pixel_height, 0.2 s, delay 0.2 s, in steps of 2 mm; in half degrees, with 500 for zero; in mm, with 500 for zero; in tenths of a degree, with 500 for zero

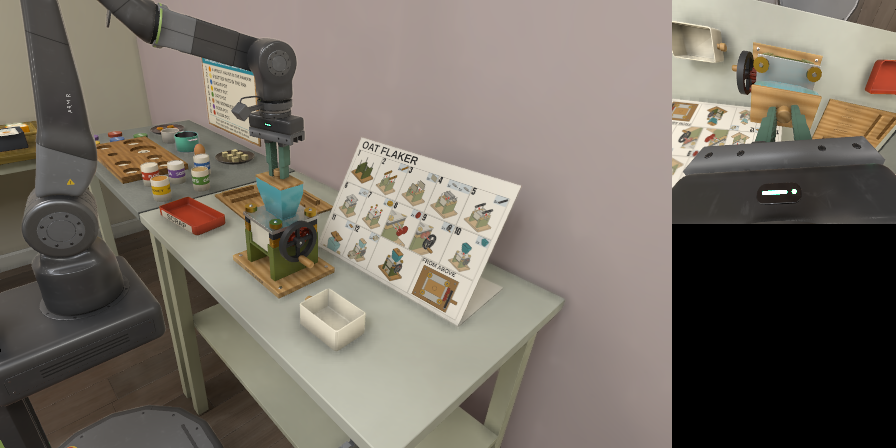R -116 327 854, 1 100 1, -83 0 56, 20. Base. Camera 1431, 1 47 88, 100 -2 0

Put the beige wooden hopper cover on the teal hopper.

R278170552500500500515 B500500500
